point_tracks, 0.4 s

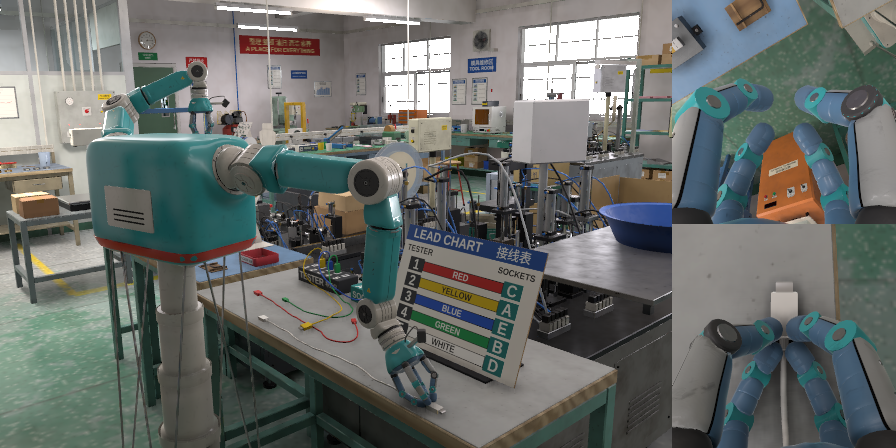R 187 361 1224, 46 80 -40, -85 53 7, 8, tips 0 -11 123, 11 0 124, 0 10 122, -10 0 122. L -465 -310 2072, 3 98 20, 80 10 -59, 24, tips 0 19 123, 19 0 123, 0 -19 123, -19 0 123. Base. Camera 628, -2 -98 -21
0: (396.7, 347.2, 1.272)
1: (431.7, 394.9, 1.223)
2: (420.1, 401.7, 1.225)
3: (0.000, -0.011, 0.123)
4: (0.011, 0.000, 0.124)
5: (0.000, 0.010, 0.122)
6: (-0.010, 0.000, 0.122)
10: (198.8, 98.8, 2.047)
11: (205.7, 134.0, 2.059)
12: (197.3, 133.9, 2.085)
13: (0.000, 0.019, 0.123)
14: (0.019, 0.000, 0.123)
15: (0.000, -0.019, 0.123)
16: (-0.019, 0.000, 0.123)
base: (0.000, 0.000, 0.000)

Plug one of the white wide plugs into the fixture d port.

0: (396.7, 350.4, 1.272)
1: (429.9, 399.3, 1.224)
2: (421.5, 404.2, 1.226)
3: (0.000, -0.003, 0.120)
4: (0.000, 0.000, 0.119)
5: (0.000, 0.006, 0.119)
6: (-0.005, 0.000, 0.120)
10: (199.2, 98.6, 2.046)
11: (206.1, 133.8, 2.057)
12: (197.6, 133.7, 2.083)
13: (0.000, 0.018, 0.123)
